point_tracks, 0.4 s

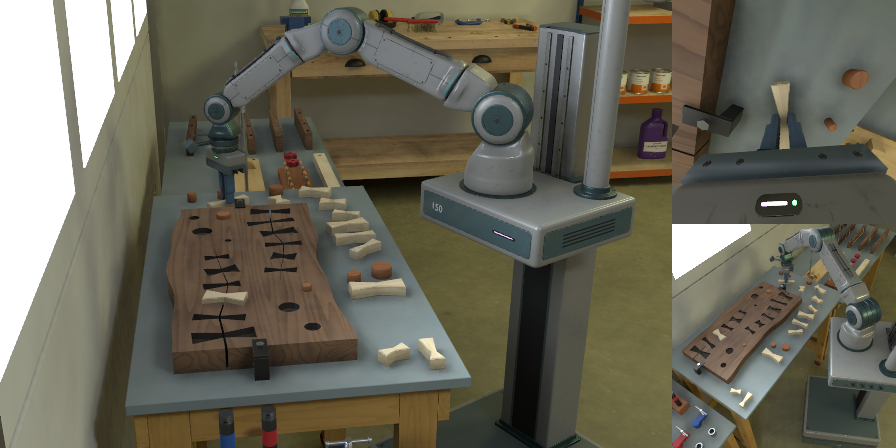R -262 -64 2080, 1 93 36, -60 -29 75, 11. Base. Camera 723, 0 -93 -36
0: (223.8, 149.0, 2.037)
1: (230.0, 198.3, 2.069)
2: (223.6, 194.9, 2.092)
base: (0.000, 0.000, 0.000)

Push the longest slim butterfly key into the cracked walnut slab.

0: (224.2, 140.5, 2.023)
1: (229.3, 189.7, 2.059)
2: (225.1, 187.5, 2.075)
